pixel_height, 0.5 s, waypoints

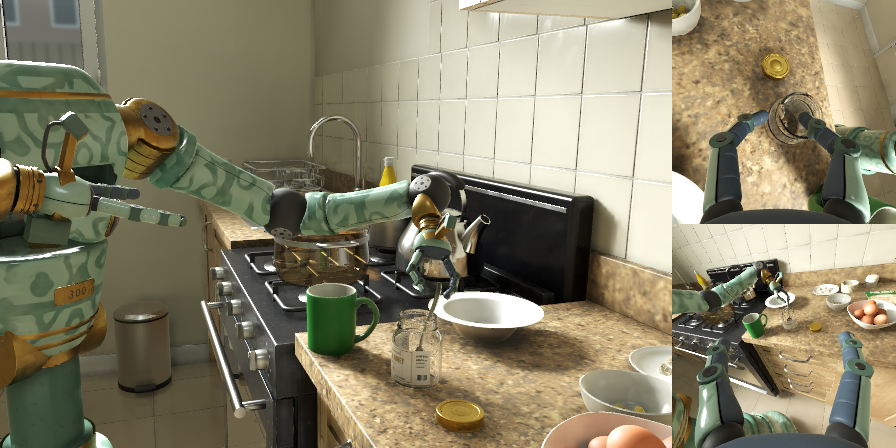R -167 85 538, 73 22 65, 64 13 -76, 83, tips 0 -50 96, 0 49 97. L 140 248 813, -4 68 -73, -96 -22 -15, 23, tips 0 17 96, 0 -17 97. Camera 373, 0 18 98, 100 0 0

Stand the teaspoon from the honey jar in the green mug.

R151205289 L434292123500500500483t500490500i500509500
